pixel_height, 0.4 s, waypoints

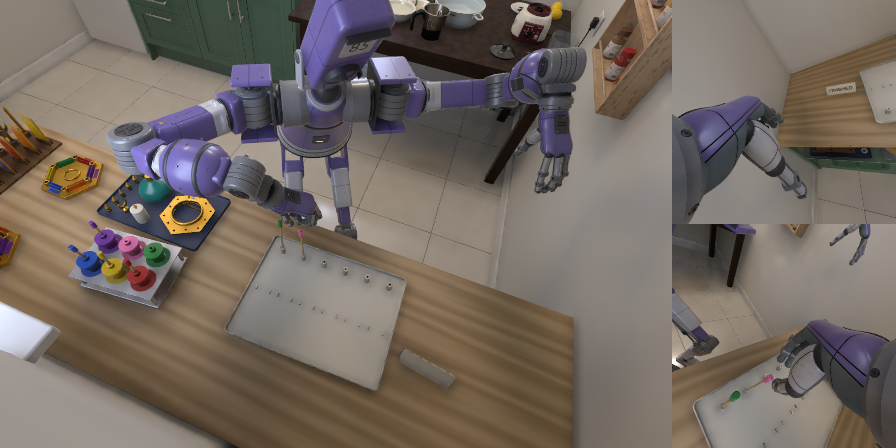R -53 735 504, 0 100 0, 98 0 18, 27, tips 15 26 124, 23 68 125, 6 68 125, -10 40 66. L 486 591 573, 0 100 0, -15 0 99, 96, tips 15 12 123, 21 -106 124, 4 -106 125, -13 -107 122. Base. Camera 944, 4 83 56, 100 -5 0

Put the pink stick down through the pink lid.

R298226183500502500491t500504500i500496500m500495500r500500500 L528168354500500500500 B500500500
